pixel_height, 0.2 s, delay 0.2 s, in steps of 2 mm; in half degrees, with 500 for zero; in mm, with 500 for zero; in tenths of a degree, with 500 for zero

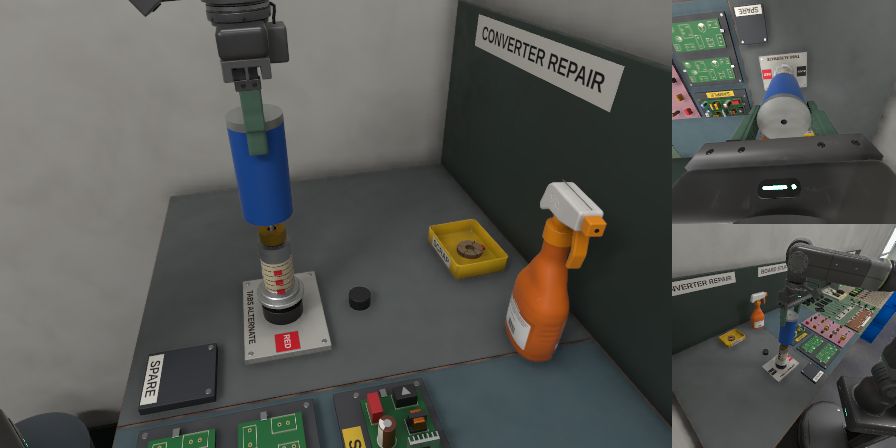R -100 198 489, 0 100 0, -19 0 98, 65. Base. Camera 1434, -2 56 83, 100 4 0

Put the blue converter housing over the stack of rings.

R261163597500500500492 B500500500
